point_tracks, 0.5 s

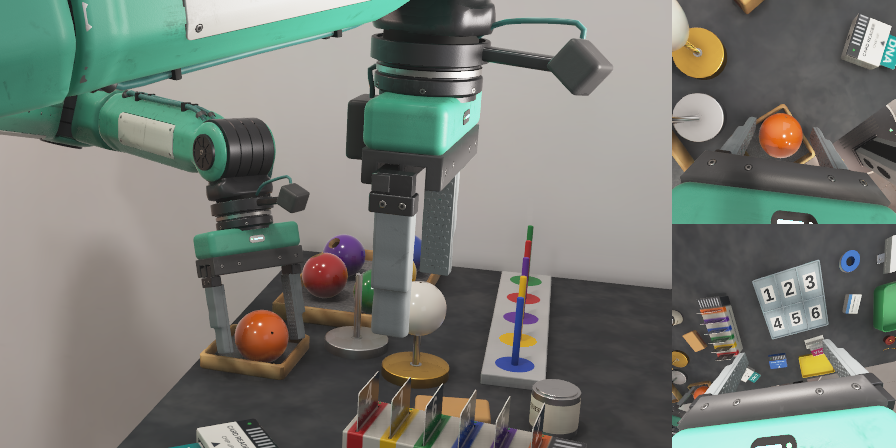R 50 36 648, -4 96 27, -30 25 -92, 110. L -83 124 1153, 15 99 -2, -84 11 -53, 80. Camera 480, 4 -96 -28
0: (426.6, 89.7, 0.615)
1: (436.8, 252.5, 0.707)
2: (387.8, 316.0, 0.588)
10: (244.5, 227.5, 1.155)
11: (219.6, 342.2, 1.126)
12: (298.7, 326.9, 1.179)

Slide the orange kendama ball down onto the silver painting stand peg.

0: (425.7, 89.0, 0.615)
1: (436.3, 251.8, 0.707)
2: (387.1, 315.4, 0.588)
10: (249.1, 227.2, 1.149)
11: (219.6, 342.0, 1.129)
12: (299.4, 327.3, 1.180)
